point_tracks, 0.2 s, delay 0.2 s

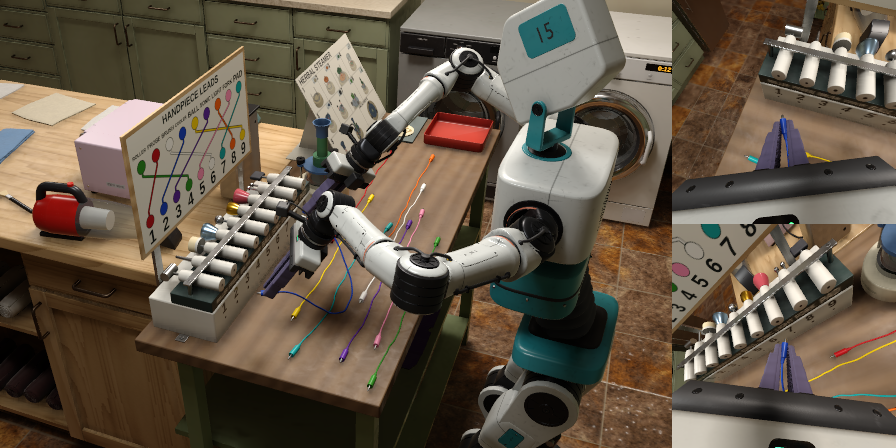R -60 -36 1843, -64 63 45, 67 16 72, 11. L -139 138 1620, -54 65 53, -3 -65 76, 11. Base. Camera 1119, 0 -84 -55
0: (342.1, 175.5, 1.790)
1: (305.8, 206.9, 1.832)
2: (314.6, 209.2, 1.854)
10: (298.7, 251.9, 1.556)
11: (270.0, 282.6, 1.631)
12: (269.5, 292.9, 1.608)
base: (0.000, 0.000, 0.000)

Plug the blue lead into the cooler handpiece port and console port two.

0: (331.9, 186.8, 1.752)
1: (293.3, 221.0, 1.769)
2: (297.5, 222.6, 1.786)
10: (289.7, 264.0, 1.563)
11: (264.8, 289.6, 1.650)
12: (262.1, 296.3, 1.635)
